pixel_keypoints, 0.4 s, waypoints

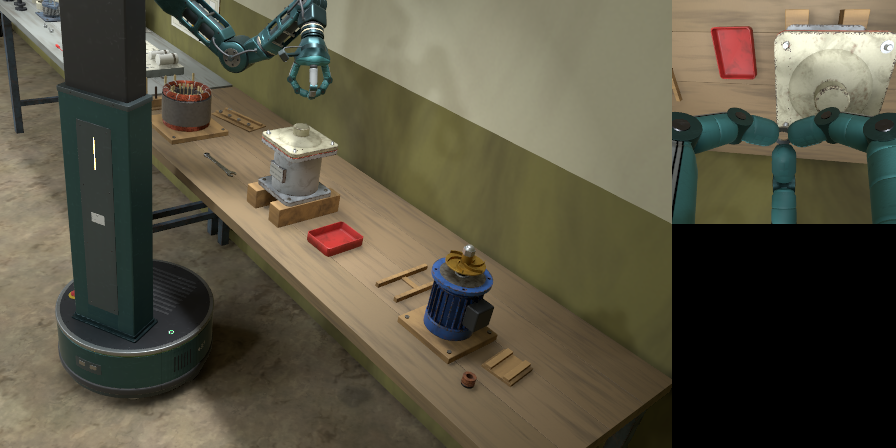R -69 -335 1765, -6 90 43, -15 -44 89, 10, tips 0 -13 137, 11 6 136, -12 7 136. Base. Camera 986, 13 -85 -51

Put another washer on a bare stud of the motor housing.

R467291494463358500464354495t500503498i495497497m504497497 B500500500
